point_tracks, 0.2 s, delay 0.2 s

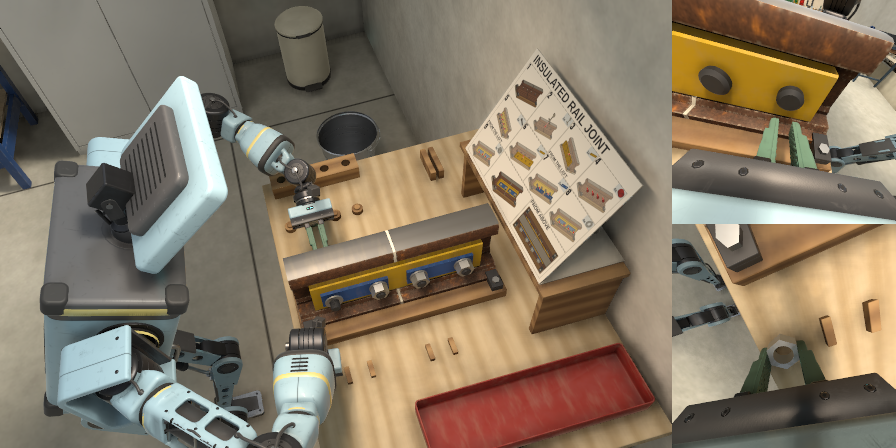R -33 362 1360, 11 57 82, 99 -15 -3, 35. L -38 65 1497, 26 94 -21, -97 25 -6, 16. Base. Camera 1316, -12 -60 -79
0: (313.4, 360.5, 1.262)
1: (308.6, 381.7, 1.360)
2: (332.3, 378.3, 1.359)
10: (307.9, 204.6, 1.522)
11: (312.9, 250.6, 1.496)
12: (326.8, 246.9, 1.498)
base: (0.000, 0.000, 0.000)

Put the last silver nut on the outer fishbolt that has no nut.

0: (320.7, 361.7, 1.229)
1: (314.7, 363.6, 1.345)
2: (332.6, 360.6, 1.346)
10: (307.9, 204.5, 1.522)
11: (312.8, 250.6, 1.495)
12: (326.6, 247.0, 1.498)
